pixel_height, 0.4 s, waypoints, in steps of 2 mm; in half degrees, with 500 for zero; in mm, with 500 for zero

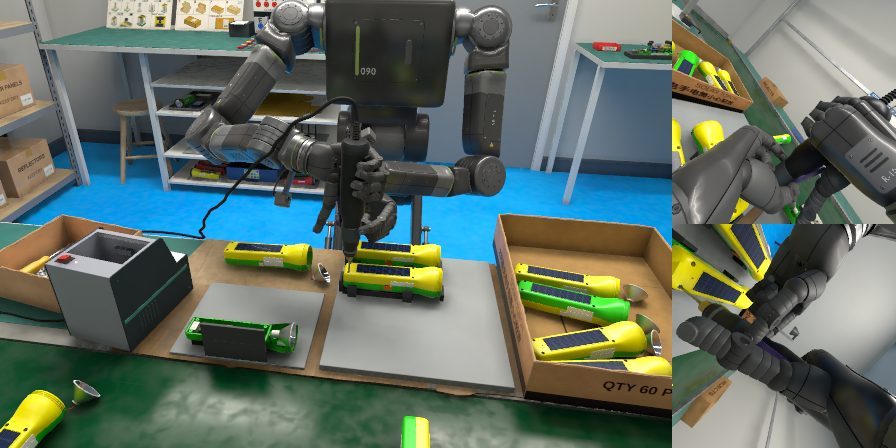R 60 343 669, 38 8 -92, 92 11 39, 14, tips 122 5 23, 20 36 83, 5 31 82, -14 36 82, -27 34 82. L 32 421 731, -61 5 -79, -79 -2 61, 18, tips 16 -23 124, 17 -69 125, 6 -44 72, -10 -40 63, -21 -39 57. Camera 1322, 0 50 87, 100 -1 0

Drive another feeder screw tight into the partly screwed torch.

R373209482499500500498t500500500i500498493m500498495r499502495l499497496 L352226449500500500485t502471490i504533487m500500495r500500495l500500497
